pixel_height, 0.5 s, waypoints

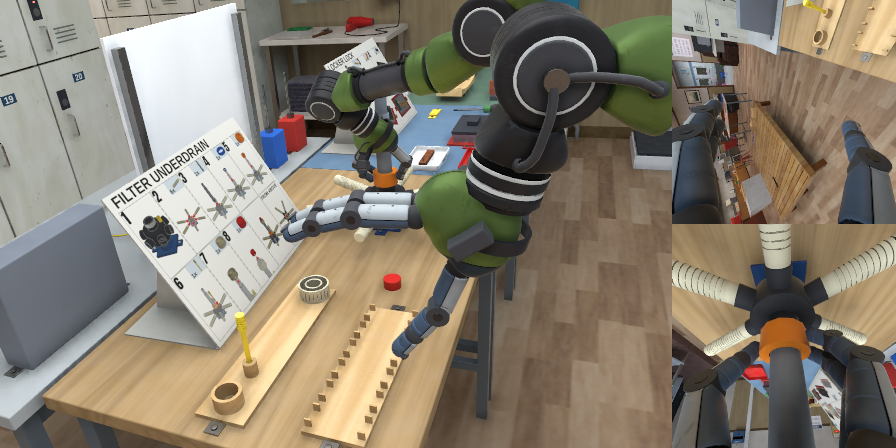R 61 469 1142, 16 88 45, -94 -1 35, 46, tips 0 -32 145, 12 31 146, -12 31 146. L -9 275 418, -81 56 17, 55 83 -12, 126, tips 0 75 145, 12 -74 147, -12 -74 147. Base. Camera 590, -4 45 89, 100 10 0

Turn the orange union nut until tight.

R385172121499499500486t500503499i500498500m500498500 L356284316500500500500i500500500m500500500 B500500500
